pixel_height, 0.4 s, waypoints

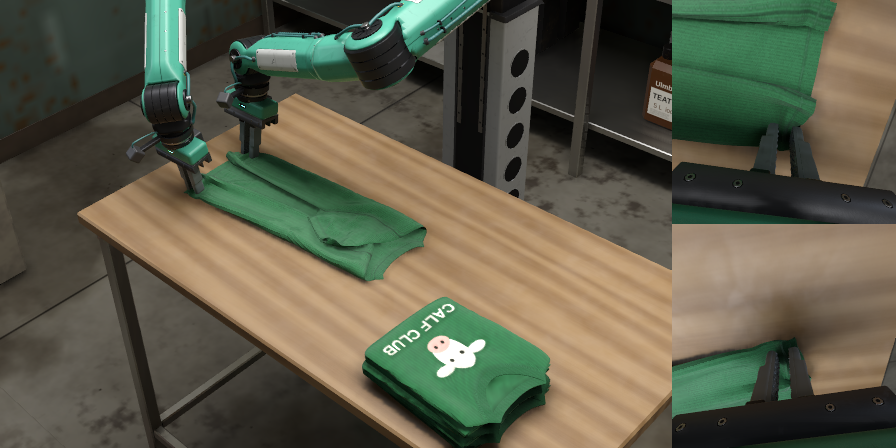R -337 1160 1653, 11 99 13, -74 0 67, 12. L -234 1160 1772, -12 99 -12, -74 0 67, 14. Base. Camera 1177, -3 61 79, 100 5 0

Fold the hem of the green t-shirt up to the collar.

R194185016500500499504 L250150015499500500499 B500500500
